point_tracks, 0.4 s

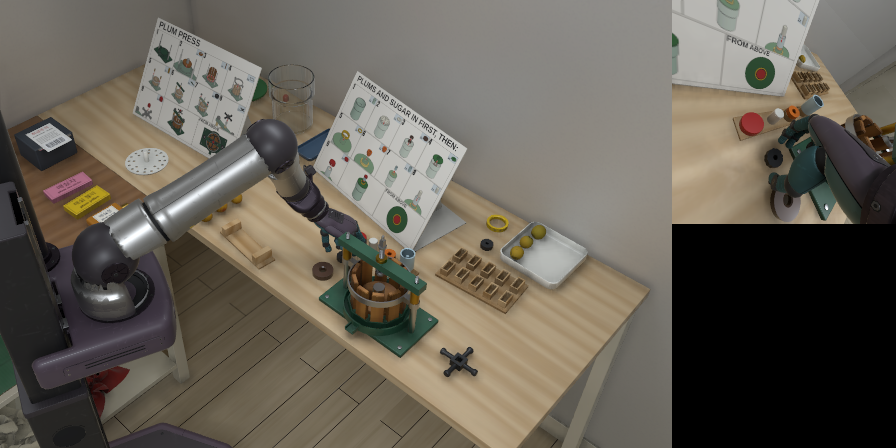R 13 60 1911, -1 73 68, 100 7 -6, 47, tips 15 16 124, 24 77 126, 7 78 125, -10 40 66, -21 39 59. Base. Camera 1391, 1 -73 -68
0: (341.3, 211.0, 1.829)
1: (327.0, 246.4, 1.913)
2: (354.0, 248.2, 1.910)
3: (0.015, 0.016, 0.124)
4: (0.024, 0.077, 0.126)
5: (0.007, 0.078, 0.125)
6: (-0.010, 0.040, 0.066)
7: (-0.021, 0.039, 0.059)
base: (0.000, 0.000, 0.000)

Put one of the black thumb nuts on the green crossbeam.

0: (343.3, 212.4, 1.833)
1: (328.8, 247.6, 1.917)
2: (356.0, 249.5, 1.913)
4: (0.024, 0.078, 0.126)
6: (-0.010, 0.040, 0.065)
